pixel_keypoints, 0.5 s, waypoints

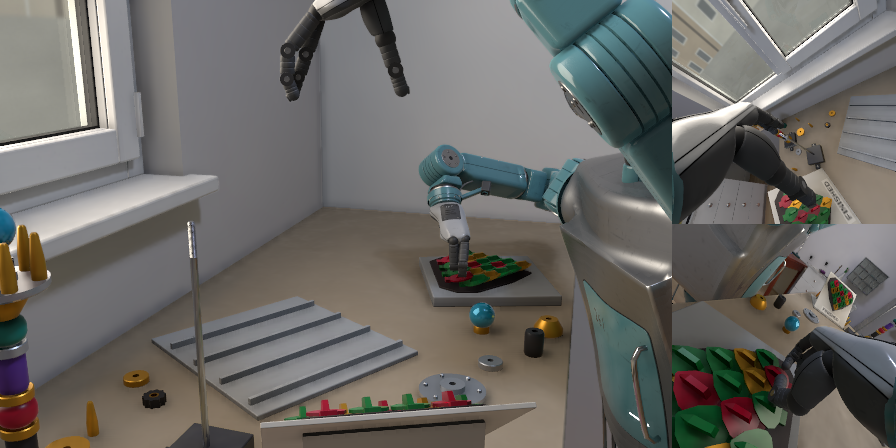R 231 98 1279, 11 98 19, -9 20 -98, 4, tips 18 33 105, 18 59 108, 7 44 65. L 12 -149 747, 1 97 26, 100 -3 6, 96, tips 15 12 123, 21 -106 124, 4 -106 125. Base. Camera 464, -1 -97 -26

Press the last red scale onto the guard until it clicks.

R608489496610582493611587489t499498501i500503500m500499509 L509130501 B500500500
